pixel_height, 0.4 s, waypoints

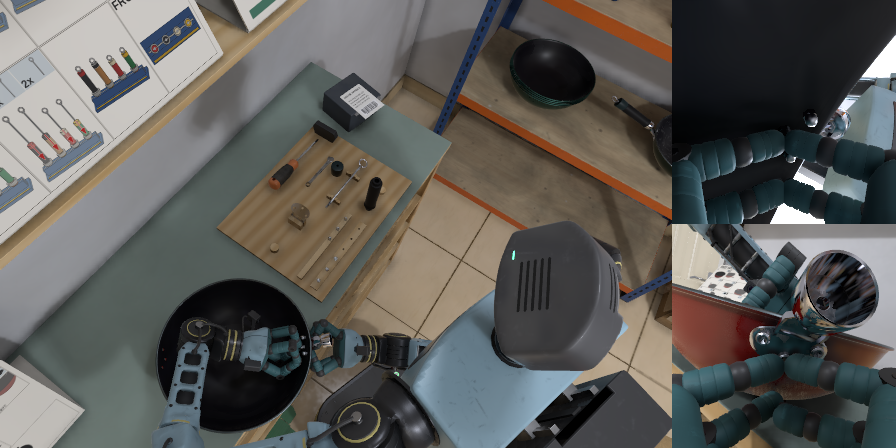R 16 1039 244, -98 -22 -4, 3 -29 96, 0, tips 19 -7 109, 19 8 109, -19 0 107, -19 -8 121. L 24 1013 221, 97 22 -6, 23 -89 39, 0, tips 19 7 109, 19 -7 109, -19 -5 108, -19 5 108. Base. Camera 1090, 8 88 46, 100 -9 0

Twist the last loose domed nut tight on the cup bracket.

R300345051500500500500t500503498i500497498m500500500r500503499 L300355057610546511500t500491493i500515487m500511491r500489491 B500500500
